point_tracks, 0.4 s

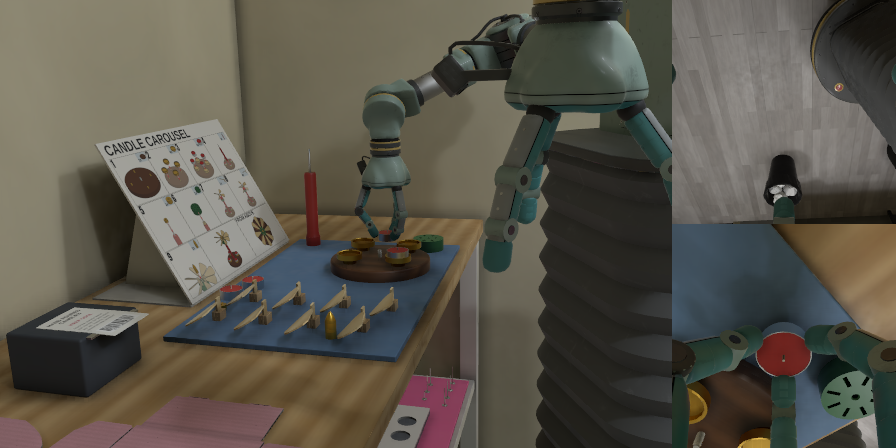R 102 12 1440, 4 97 23, 100 -4 -4, 33, tips 0 -25 146, 21 12 146, -21 12 147. L 173 5 538, 4 97 23, -15 -22 96, 142, tips 0 82 147, 71 -41 147, -71 -41 147. Base. Camera 389, -4 -97 -23
0: (384.8, 169.1, 1.412)
1: (373.2, 229.6, 1.441)
2: (399.9, 228.7, 1.439)
3: (0.000, -0.025, 0.146)
4: (0.021, 0.012, 0.146)
5: (-0.021, 0.012, 0.147)
10: (573.9, 63.4, 0.511)
11: (525.2, 207.8, 0.616)
12: (627.6, 258.8, 0.460)
13: (0.000, 0.082, 0.147)
14: (0.071, -0.041, 0.147)
15: (-0.071, -0.041, 0.147)
base: (0.000, 0.000, 0.000)

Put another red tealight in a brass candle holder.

0: (399.0, 144.7, 1.329)
1: (390.3, 209.3, 1.357)
2: (410.8, 208.6, 1.355)
3: (0.000, -0.017, 0.144)
4: (0.011, 0.006, 0.142)
5: (-0.011, 0.006, 0.142)
10: (574.4, 63.4, 0.510)
11: (525.5, 207.8, 0.616)
12: (628.1, 259.0, 0.459)
